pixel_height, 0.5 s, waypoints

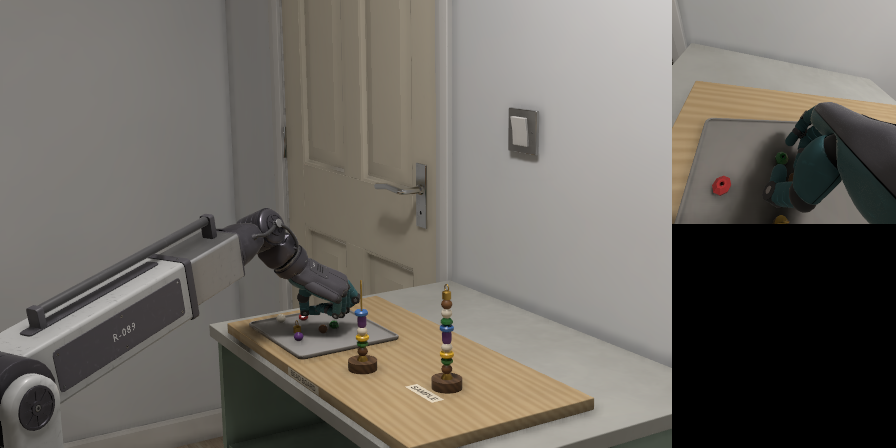R -27 569 1774, 1 94 35, 100 0 -2, 12, tips 18 25 104, 18 70 105, 6 36 87, -8 31 78, -18 32 70. Base. Camera 615, -1 22 98, 100 3 0

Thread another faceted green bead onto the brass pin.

R333326025499500500490t500505501i501490499m500500500r500500500l500500500 B500500500
